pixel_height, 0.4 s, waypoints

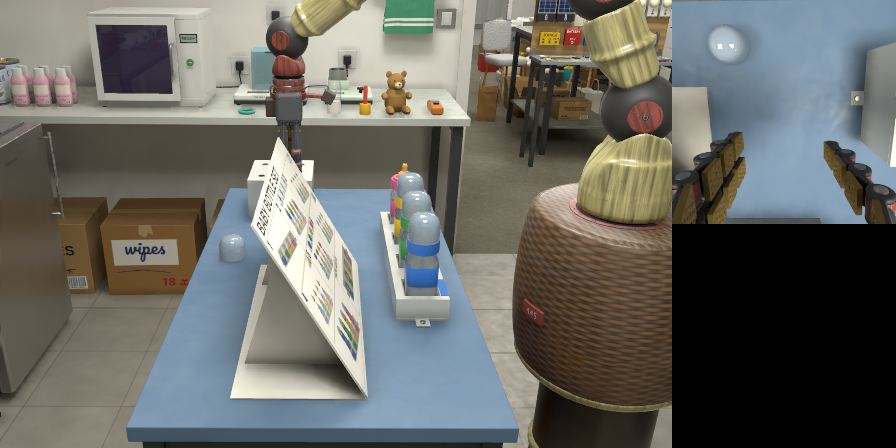R -89 429 1288, 1 100 -1, -4 1 100, 78. Base. Camera 578, 0 39 92, 100 -1 0

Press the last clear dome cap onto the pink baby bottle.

R231211098501498501500 B500500500
